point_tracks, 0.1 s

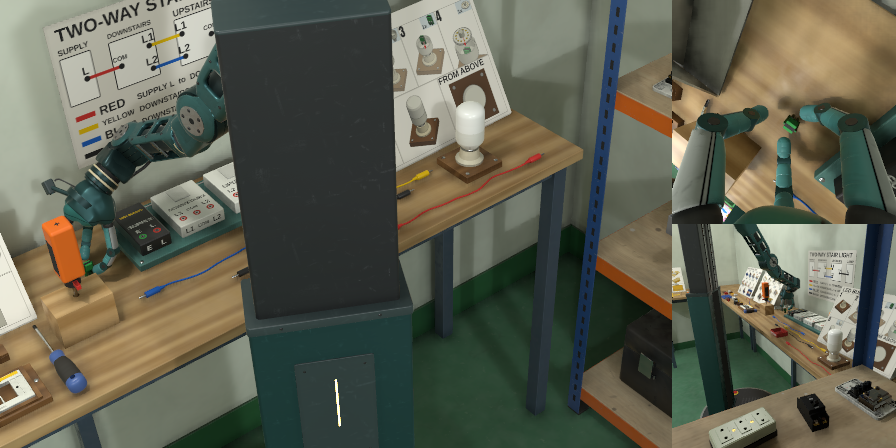R -466 68 1934, -22 88 42, 77 -11 63, 44, tips 0 -30 152, 26 15 152, -26 15 152. Base. Camera 1240, -6 -79 -61
0: (90.2, 202.0, 1.884)
1: (66.3, 262.3, 1.914)
2: (98.2, 257.6, 1.955)
3: (0.000, -0.030, 0.152)
4: (0.026, 0.015, 0.152)
5: (-0.026, 0.015, 0.152)
base: (0.000, 0.000, 0.000)

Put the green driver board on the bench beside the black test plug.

0: (90.7, 204.3, 1.887)
1: (68.9, 264.1, 1.920)
2: (96.8, 260.0, 1.955)
3: (0.000, -0.025, 0.151)
4: (0.020, 0.011, 0.150)
5: (-0.020, 0.011, 0.150)
